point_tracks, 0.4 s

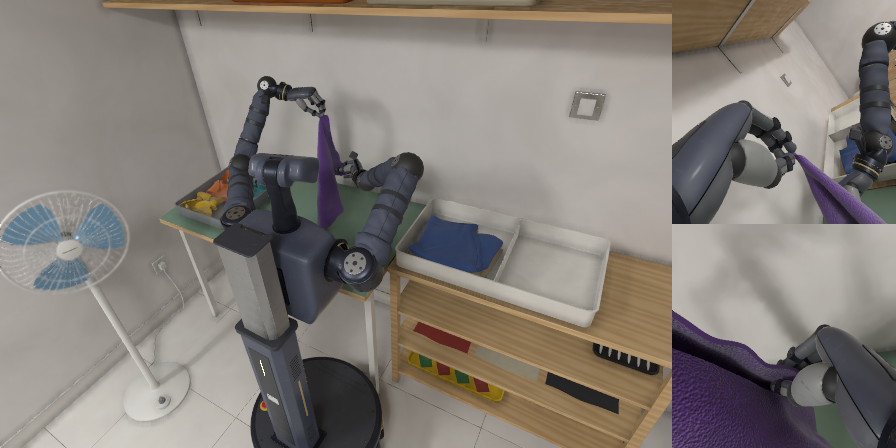R 12 -225 1724, -76 1 65, 52 -58 62, 0, tips 15 39 125, 22 53 126, 3 50 126, -13 47 122, -27 49 109. L -58 -402 1555, 64 70 33, -72 39 57, 0, tips 15 -42 122, 23 -56 125, 6 -50 123, -10 -43 56, -22 -42 51. Base. Camera 1880, -9 -79 -60
0: (361.8, 164.6, 1.647)
1: (336.8, 168.7, 1.718)
2: (339.3, 166.2, 1.731)
3: (0.015, 0.039, 0.125)
4: (0.022, 0.053, 0.126)
5: (0.003, 0.050, 0.126)
6: (-0.013, 0.047, 0.122)
7: (-0.027, 0.049, 0.109)
10: (297.3, 86.9, 1.516)
11: (317.3, 114.7, 1.561)
12: (321.1, 111.8, 1.550)
13: (0.015, -0.042, 0.122)
14: (0.023, -0.056, 0.125)
15: (0.006, -0.050, 0.123)
16: (-0.010, -0.043, 0.056)
17: (-0.022, -0.042, 0.051)
base: (0.000, 0.000, 0.000)

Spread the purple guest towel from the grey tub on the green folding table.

0: (367.5, 160.6, 1.635)
1: (342.6, 168.6, 1.707)
2: (344.4, 165.3, 1.718)
3: (0.017, 0.058, 0.118)
4: (0.021, 0.044, 0.123)
5: (0.004, 0.044, 0.124)
10: (298.2, 87.5, 1.519)
11: (318.2, 115.1, 1.565)
12: (322.0, 112.2, 1.554)
13: (0.016, -0.048, 0.120)
14: (0.022, -0.051, 0.123)
15: (0.006, -0.049, 0.122)
17: (-0.021, -0.042, 0.051)
